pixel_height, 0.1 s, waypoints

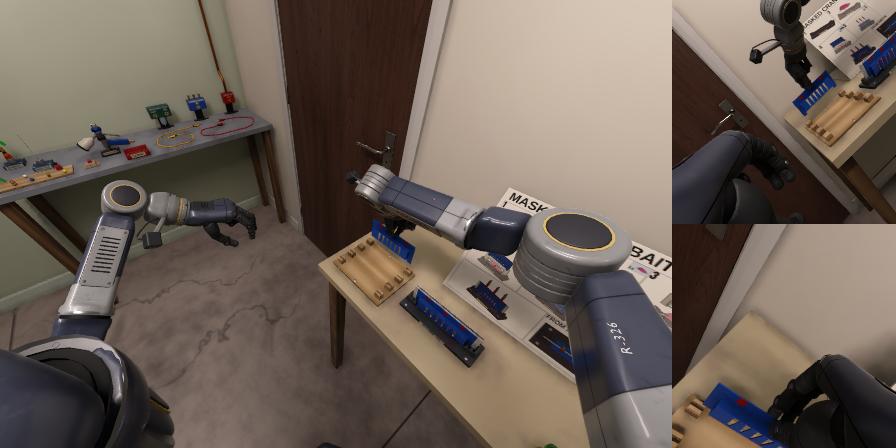R 160 494 508, 0 100 0, 77 0 63, 0, tips 15 41 125, 23 53 126, 6 53 125, -9 41 58, -21 40 53. L -232 451 442, 31 94 14, -85 34 -40, 30, tips 15 -24 124, 24 -69 125, 6 -70 125, -10 -40 66, -21 -39 60. Base. Camera 613, 0 68 74, 100 0 0

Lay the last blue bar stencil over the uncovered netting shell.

R396222157500490500500t501510497i499494498m501497498r499501498l500501498 L241236162500500500501t500500500i500500500m500500500r500499499l501500500 B500500500
